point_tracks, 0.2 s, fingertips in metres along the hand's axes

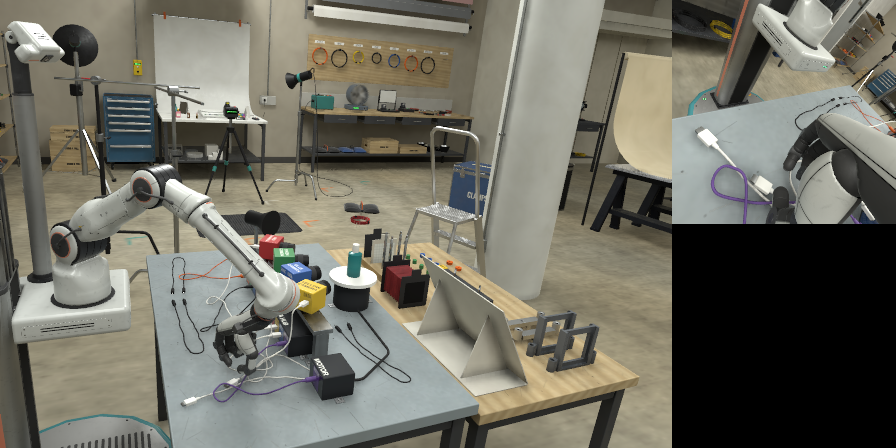R -266 385 1334, -5 96 29, -77 -22 60, 14, tips 24 42 154, 25 92 156, 9 61 105, -14 57 94, -30 55 85. Base. Camera 836, 8 -95 -31
0: (234.3, 327.8, 1.300)
1: (238.9, 370.9, 1.324)
2: (230.7, 365.9, 1.344)
3 thumb: (0.024, 0.042, 0.154)
4 index: (0.025, 0.092, 0.156)
5 middle: (0.009, 0.061, 0.105)
6 ring: (-0.014, 0.057, 0.094)
7 little: (-0.030, 0.055, 0.085)
base: (0.000, 0.000, 0.000)

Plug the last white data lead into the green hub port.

0: (229.9, 335.9, 1.300)
1: (236.6, 379.6, 1.320)
2: (228.5, 375.2, 1.341)
5 middle: (0.009, 0.062, 0.105)
